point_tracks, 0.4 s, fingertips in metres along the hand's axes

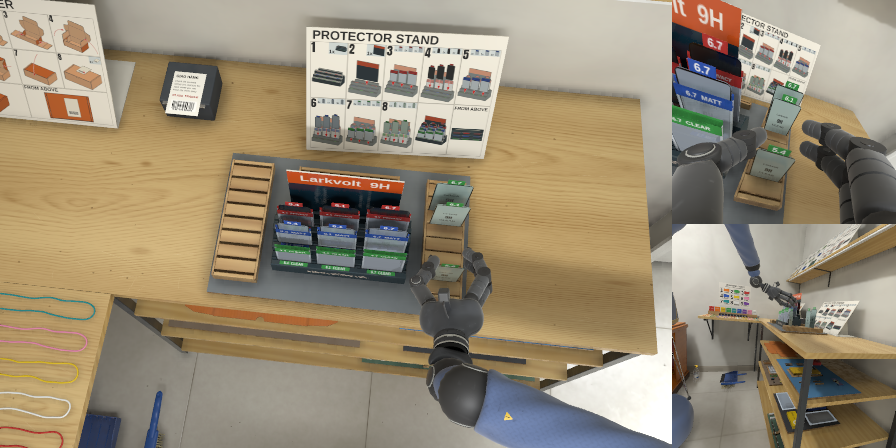R 222 76 1219, 13 -69 71, 97 -7 -25, 44, tips 0 -34 177, 15 32 178, -15 32 178. Base. Camera 2200, 0 -36 -93
0: (450.2, 311.6, 1.134)
1: (433.8, 263.4, 1.227)
2: (467.3, 261.5, 1.211)
3 thumb: (0.000, -0.034, 0.177)
4 index: (0.015, 0.032, 0.178)
5 middle: (-0.015, 0.032, 0.178)
base: (0.000, 0.000, 0.000)

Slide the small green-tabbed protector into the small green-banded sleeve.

0: (449.0, 313.8, 1.149)
1: (434.1, 265.2, 1.241)
2: (464.9, 263.7, 1.226)
3 thumb: (0.000, -0.031, 0.177)
4 index: (0.015, 0.031, 0.178)
5 middle: (-0.015, 0.031, 0.178)
